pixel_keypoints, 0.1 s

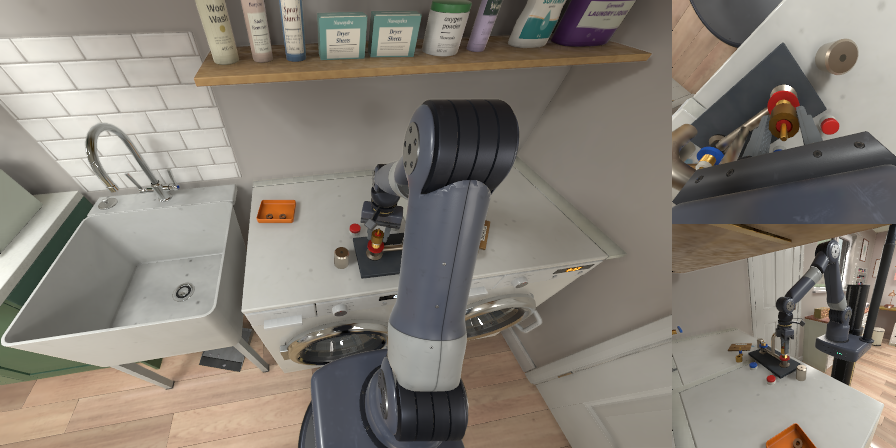R 129 38 780, 0 67 75, -98 -16 15, 37. Camera 722, 0 -67 -75

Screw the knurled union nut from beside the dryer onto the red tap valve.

R545479506547521507533517505
